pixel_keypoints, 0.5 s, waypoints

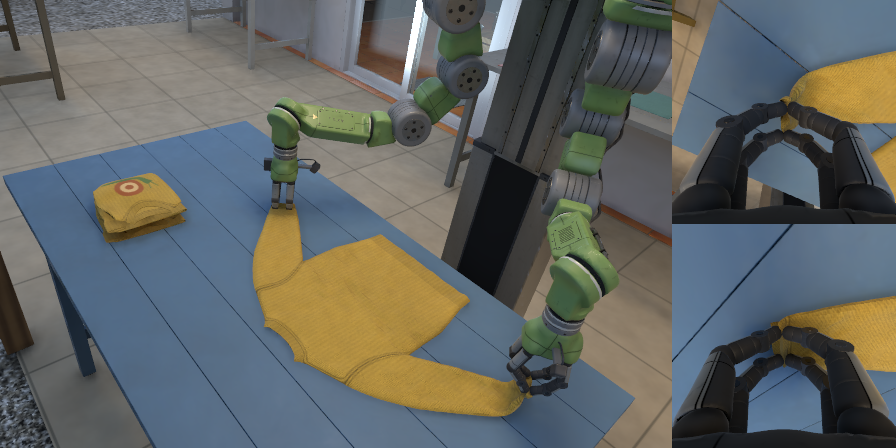R -143 -53 1362, -10 81 58, 0 59 -81, 0, tips 18 -9 143, 18 6 142, -18 8 143, -18 -8 142. L 349 282 906, -9 81 58, -96 -24 18, 0, tips 18 10 144, 18 -5 142, -18 -7 143, -18 7 143. Base. Camera 775, 10 -81 -58

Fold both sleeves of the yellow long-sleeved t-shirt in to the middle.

R448413501447468501446474501t500523487i500470480m500468480r500532479 L706624496677692497689699495t500476486i500531479m500534478r500467478 B500500500
